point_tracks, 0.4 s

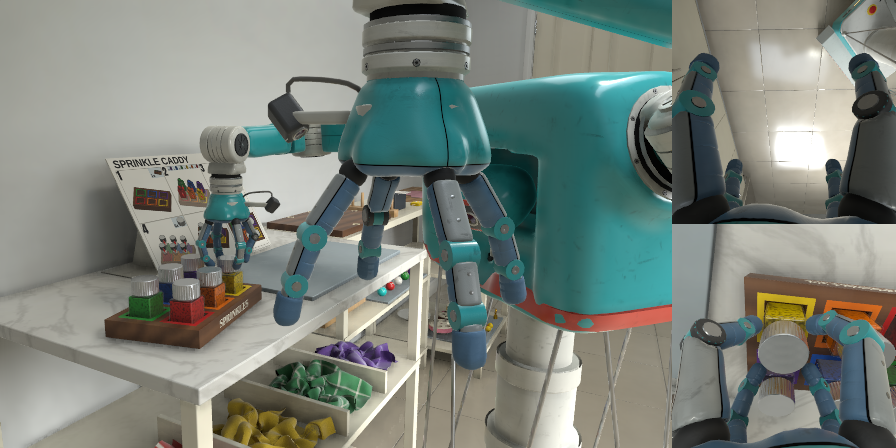R -203 66 968, -1 98 18, -80 10 -59, 54, tips 0 -34 123, 34 0 123, 0 33 123, -34 0 123. L 43 44 311, -1 98 18, -27 -18 95, 126, tips 0 73 123, 73 0 123, 0 -73 123, -73 0 123. Base. Camera 335, 1 -98 -18
0: (225.6, 194.8, 0.946)
1: (245.0, 255.5, 0.989)
2: (208.8, 260.9, 0.946)
3: (0.000, -0.034, 0.123)
4: (0.034, 0.000, 0.123)
5: (0.000, 0.033, 0.123)
6: (-0.034, 0.000, 0.123)
10: (413.4, 90.9, 0.289)
11: (366.8, 264.4, 0.380)
12: (468.3, 343.8, 0.242)
13: (0.000, 0.073, 0.123)
14: (0.073, 0.000, 0.123)
15: (0.000, -0.073, 0.123)
16: (-0.073, 0.000, 0.123)
base: (0.000, 0.000, 0.000)

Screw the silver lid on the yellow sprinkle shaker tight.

0: (225.1, 195.0, 0.946)
1: (232.8, 253.6, 1.004)
2: (221.0, 263.3, 0.932)
4: (0.033, 0.000, 0.123)
5: (0.000, 0.034, 0.123)
10: (413.9, 90.8, 0.289)
11: (367.0, 264.3, 0.380)
12: (468.6, 343.5, 0.242)
